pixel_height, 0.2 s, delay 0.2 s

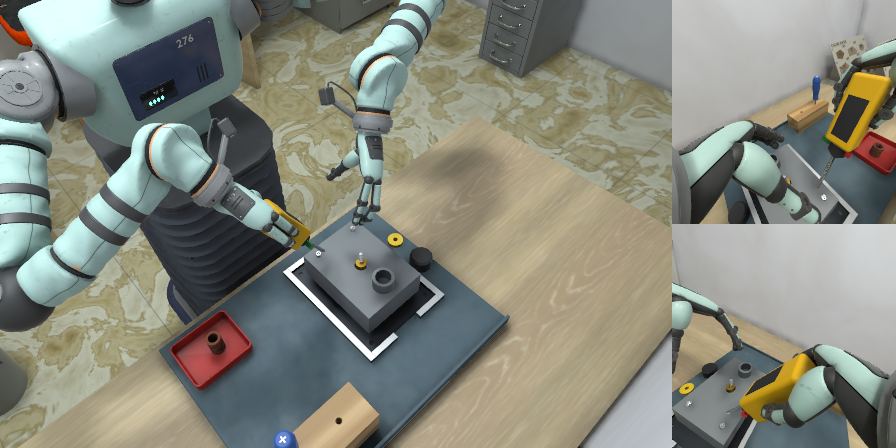R -117 609 473, 34 89 30, 66 0 -75, 36, tips 13 15 104, 18 63 105, 3 64 105. L -19 631 545, -54 82 -17, -45 -12 88, 81, tips 12 11 103, 18 -89 104, 4 -89 105. Base. Camera 877, -4 79 61, 100 5 0

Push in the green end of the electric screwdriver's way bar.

R279219268502500498486t503531490i499478494m500489497 L329199260499500509500t500500500i500500501m500500500 B500500500
